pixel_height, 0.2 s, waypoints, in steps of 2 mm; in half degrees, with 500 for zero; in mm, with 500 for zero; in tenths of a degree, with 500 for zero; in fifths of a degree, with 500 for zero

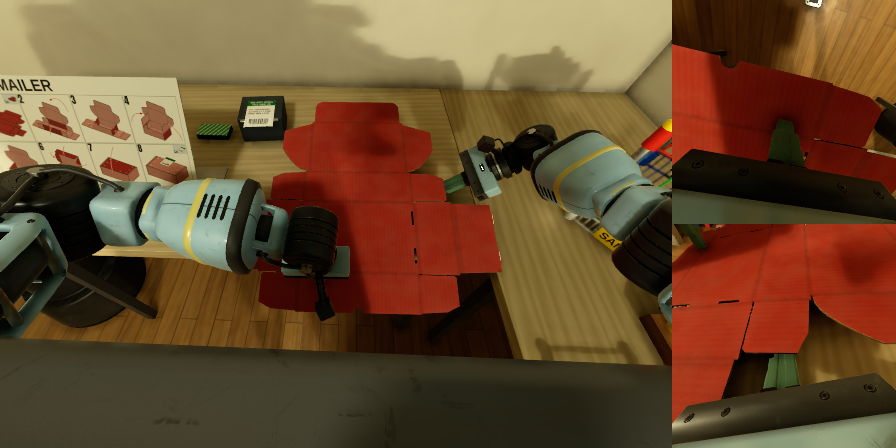R 248 514 450, -76 65 3, -17 -24 95, 0. L -33 529 233, 0 98 17, -100 0 3, 0. Base. Head 2 56. Camera 1334, 0 83 56, 100 0 0

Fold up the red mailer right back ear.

R436190410500500500501 L319271410500500500540
